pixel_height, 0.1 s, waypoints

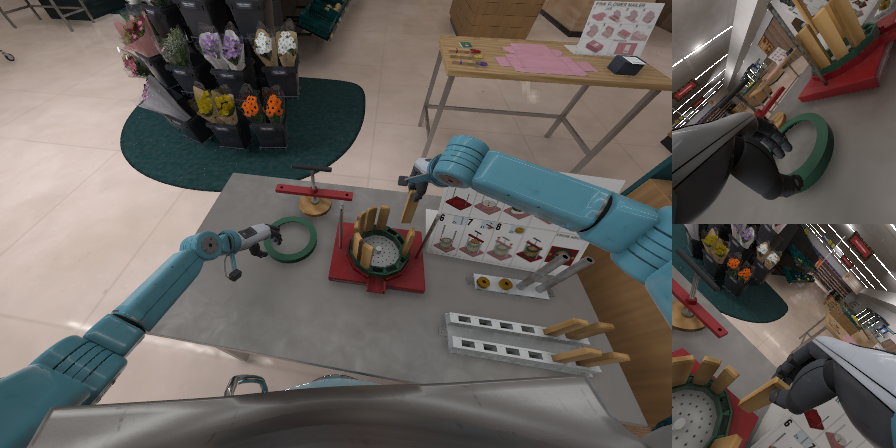R 205 457 443, 0 100 4, 10 -4 99, 7, tips 15 35 124, 24 56 126, 7 58 125. L -200 643 397, 15 97 18, -62 23 -75, 36, tips 15 -22 124, 24 -72 125, 7 -72 125. Base. Head -3 53. Camera 696, 0 80 60, 100 0 0

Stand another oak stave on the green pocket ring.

R406197221500527500493t502514495i498492497m499494497 L270246054500500500499t500500500m500500500 B500500500 E502500
